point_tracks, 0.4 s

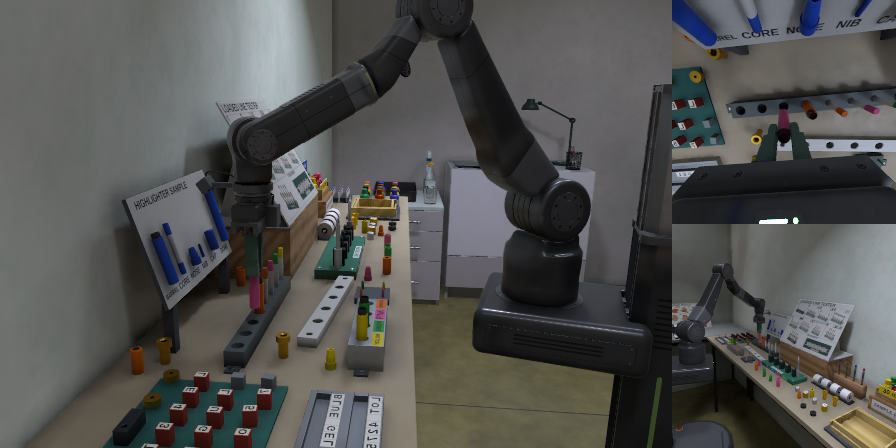R -144 76 991, -1 97 23, 12 -22 97, 17. Base. Camera 437, 0 -97 -23
0: (252.0, 199.3, 0.964)
1: (250.8, 269.3, 0.973)
2: (256.4, 263.0, 1.009)
base: (0.000, 0.000, 0.000)

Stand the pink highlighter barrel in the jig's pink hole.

0: (296.8, 189.4, 0.962)
1: (295.7, 259.2, 0.974)
2: (299.0, 254.1, 1.004)
